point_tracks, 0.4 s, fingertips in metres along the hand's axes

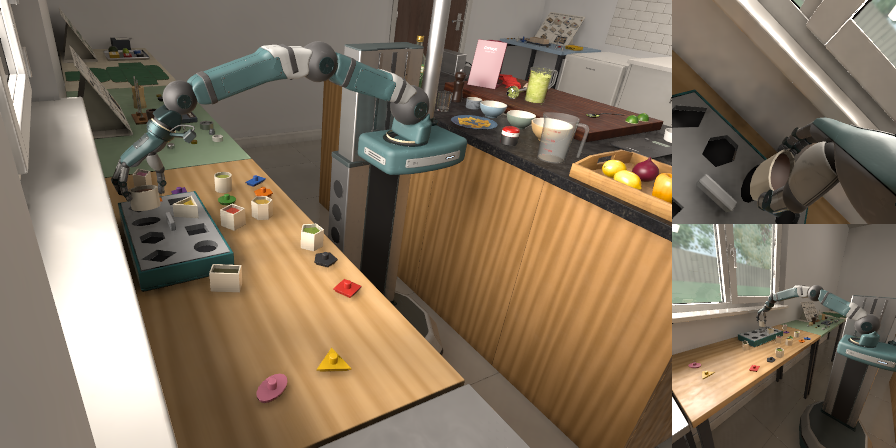R -454 -78 1146, -4 87 50, -87 22 -45, 59, tips 15 9 125, 24 82 126, 6 84 125. Base. Camera 643, 5 -87 -48
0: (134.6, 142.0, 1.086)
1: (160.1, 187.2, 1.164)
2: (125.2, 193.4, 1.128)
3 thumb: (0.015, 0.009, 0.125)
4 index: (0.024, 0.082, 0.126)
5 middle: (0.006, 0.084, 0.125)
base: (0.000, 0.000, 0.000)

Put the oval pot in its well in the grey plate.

0: (134.9, 155.7, 1.102)
1: (156.5, 200.3, 1.175)
2: (128.4, 205.3, 1.146)
3 thumb: (0.016, 0.019, 0.125)
4 index: (0.024, 0.078, 0.125)
5 middle: (0.006, 0.079, 0.124)
